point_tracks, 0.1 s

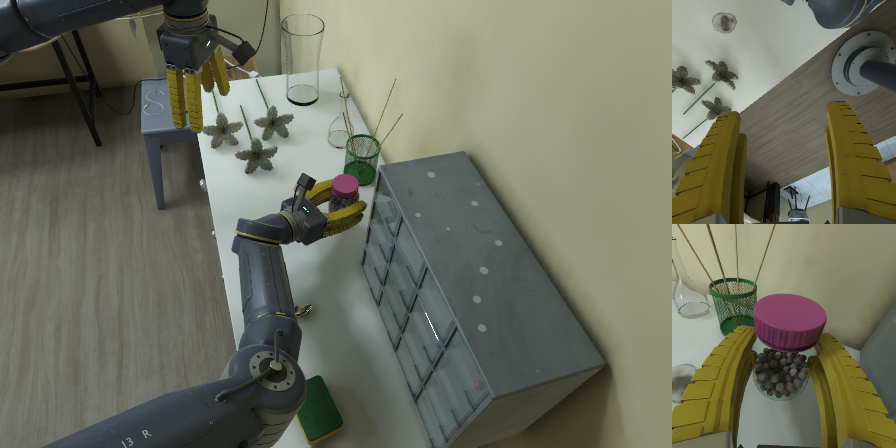R 26 -53 1028, 71 -35 61, 67 60 -44, 60. L -232 -203 836, -7 63 78, -26 74 -62, 87. Camera 851, 6 -63 -78
0: (305.1, 217.2, 0.955)
1: (334.8, 187.8, 1.045)
2: (359.8, 209.3, 1.010)
10: (191.1, 44.2, 0.743)
11: (189.0, 126.0, 0.803)
12: (215.3, 89.6, 0.870)

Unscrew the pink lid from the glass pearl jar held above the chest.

0: (285.6, 220.1, 0.927)
1: (318.1, 190.1, 1.016)
2: (340.7, 209.1, 0.986)
10: (216.1, 58.9, 0.722)
11: (214.2, 138.9, 0.787)
12: (235.9, 105.4, 0.844)
